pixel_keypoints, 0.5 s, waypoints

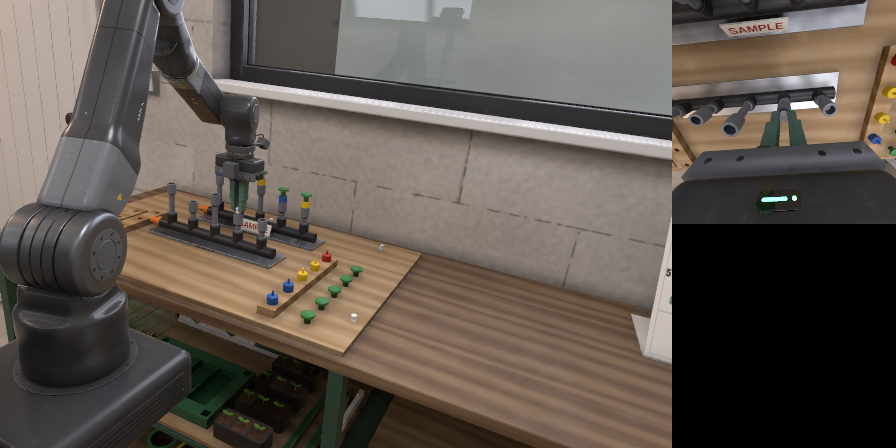R -238 -45 1155, -10 94 34, 90 23 -36, 12. Base. Camera 508, 10 -94 -34

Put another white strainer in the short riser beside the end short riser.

R404403501395473503410478500
